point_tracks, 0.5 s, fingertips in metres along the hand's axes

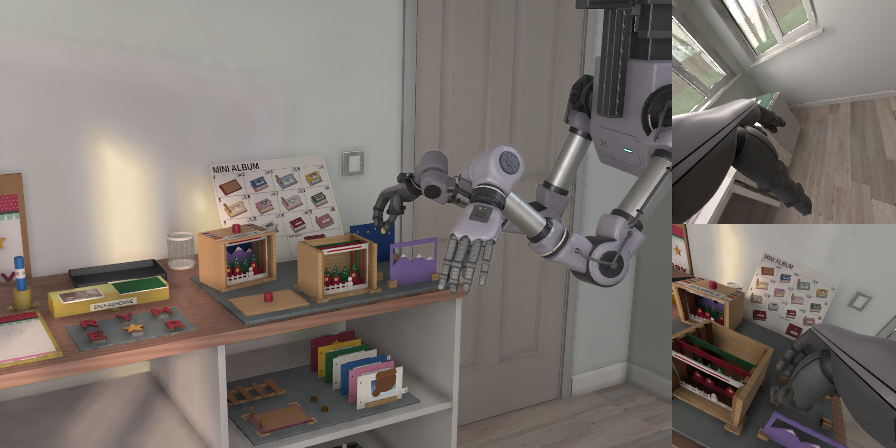R 128 0 2263, -32 93 17, -49 -32 81, 22, tips 15 28 124, 22 66 125, 5 65 125, -11 40 65, -27 37 59. L 216 96 1469, -14 97 20, 40 -13 91, 96, tips 15 12 123, 26 -105 124, 5 -106 125, -16 -106 122, -40 -102 103. Base. Camera 747, 0 -97 -25
0: (396.5, 181.7, 2.243)
1: (386.1, 225.6, 2.246)
2: (377.7, 220.6, 2.280)
3 thumb: (0.015, 0.028, 0.124)
4 index: (0.022, 0.066, 0.125)
5 middle: (0.005, 0.065, 0.125)
6 ring: (-0.011, 0.040, 0.065)
7 little: (-0.027, 0.037, 0.059)
10: (468.1, 211.4, 1.445)
11: (465.2, 271.5, 1.522)
12: (447.8, 283.7, 1.416)
13 thumb: (0.015, 0.012, 0.123)
14 index: (0.026, -0.105, 0.124)
15 middle: (0.005, -0.106, 0.125)
16 ring: (-0.016, -0.106, 0.122)
17 little: (-0.040, -0.102, 0.103)
base: (0.000, 0.000, 0.000)

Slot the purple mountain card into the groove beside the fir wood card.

0: (426.1, 187.2, 2.268)
1: (417.0, 230.8, 2.273)
2: (408.4, 225.9, 2.308)
5 middle: (0.005, 0.066, 0.125)
6 ring: (-0.011, 0.040, 0.066)
10: (468.1, 211.3, 1.445)
11: (465.1, 271.4, 1.521)
12: (447.8, 283.6, 1.416)
